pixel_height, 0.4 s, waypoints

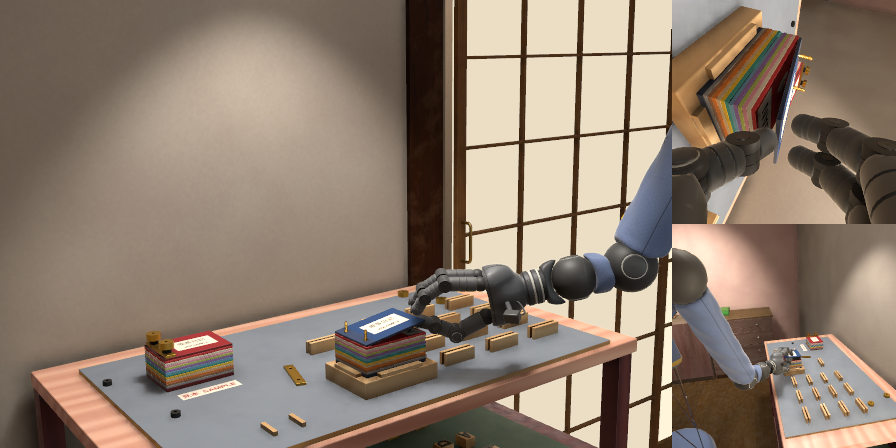R 141 430 1352, -97 22 4, -22 -96 -19, 10, tips 0 -17 175, 15 15 177, -15 15 178. Base. Camera 552, 0 20 98, 100 2 0

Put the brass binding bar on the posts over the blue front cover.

R431310123500503495501t500500500i500500500m500502500 B500500500
